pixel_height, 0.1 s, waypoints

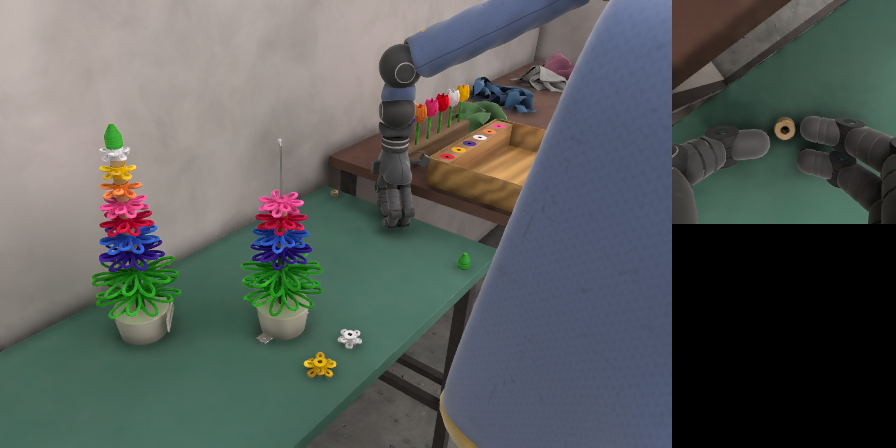R 145 662 1210, 1 100 0, 26 -1 -97, 23, tips 0 -24 159, 15 22 160, -15 22 160. Camera 674, 1 49 87, 100 -3 0

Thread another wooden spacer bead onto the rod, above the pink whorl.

R389220007500500500499t500500500i500500500m500500500
